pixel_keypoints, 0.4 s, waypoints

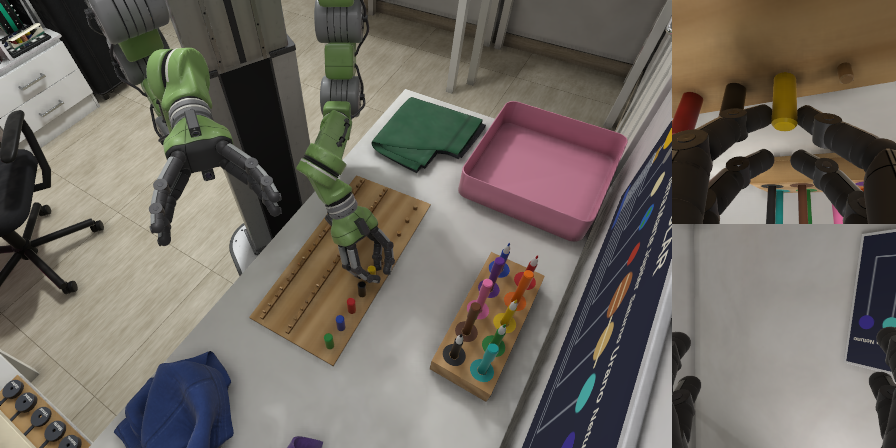R -152 -12 587, 34 85 -41, 93 -26 24, 126, tips 18 -74 147, 18 74 147, -18 74 147, -18 -74 147. L 84 98 946, 44 82 36, 75 -56 35, 14, tips 18 15 147, 18 -15 147, -18 -15 146, -18 13 147. Base. Camera 1634, -7 -60 -80

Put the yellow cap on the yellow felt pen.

R362377500r500500500 L514490485543558483536566488t500485493i500522490m500518491r500482491 B500500500
